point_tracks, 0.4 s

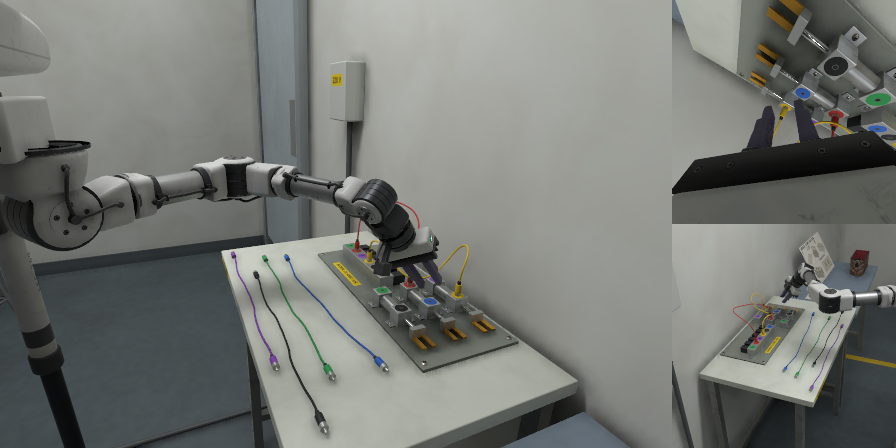R 194 118 788, 55 71 44, -79 26 56, 28. Base. Camera 1335, 1 -94 -33
0: (400.6, 239.5, 0.735)
1: (438.5, 277.0, 0.775)
2: (417.1, 281.2, 0.802)
base: (0.000, 0.000, 0.000)

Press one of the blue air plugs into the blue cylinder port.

0: (371.3, 231.2, 0.730)
1: (412.7, 275.1, 0.747)
2: (391.2, 285.7, 0.760)
